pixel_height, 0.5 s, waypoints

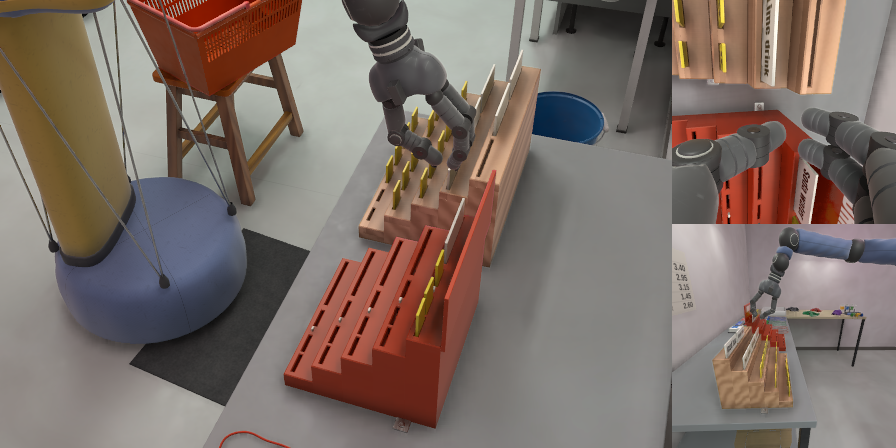R 119 814 998, 37 92 -14, 86 -39 -32, 12, tips 0 -10 175, 15 25 178, -15 24 178. Base. Camera 1054, -3 69 72, 100 4 0

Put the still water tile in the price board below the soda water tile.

R466100210501501501499t500500500i500500500m500500500 B500500500
